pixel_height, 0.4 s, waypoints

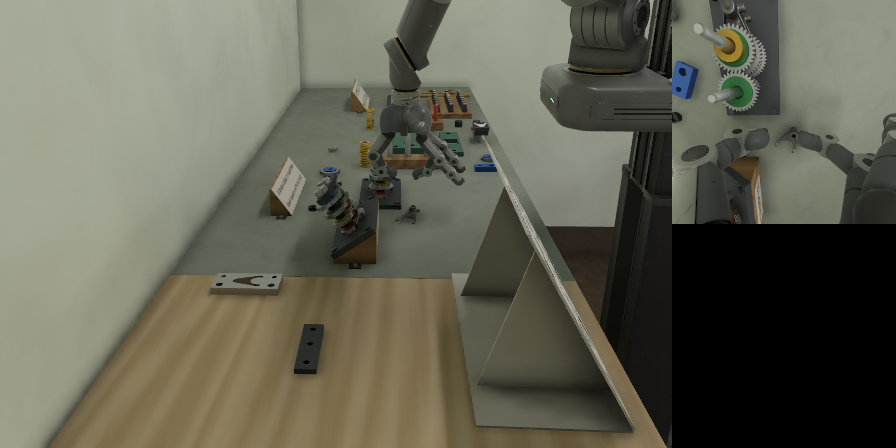R 144 469 1401, 1 100 9, 99 0 -15, 33, tips 0 -30 158, 30 124 157, 0 27 161, -30 120 161. Base. Camera 552, -1 38 92, 100 3 0

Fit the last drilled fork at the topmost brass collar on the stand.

R412199040503529499500t500500500i500500501m500500500r500501498 B500500500
